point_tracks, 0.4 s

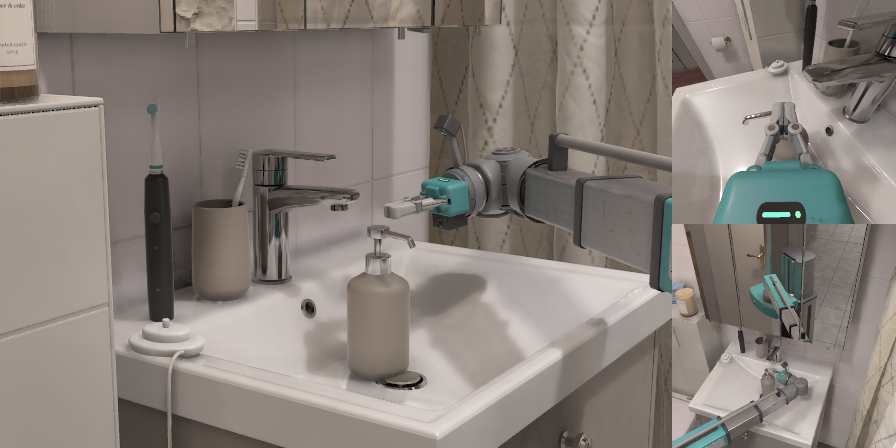R 74 -17 1293, -82 23 -53, -57 -16 81, 0. Camera 353, 0 -98 -20
0: (465.7, 189.4, 1.357)
1: (398.8, 210.6, 1.285)
2: (389.1, 208.3, 1.302)

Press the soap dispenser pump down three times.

0: (455.3, 196.8, 1.349)
1: (388.9, 228.9, 1.281)
2: (379.2, 226.3, 1.298)
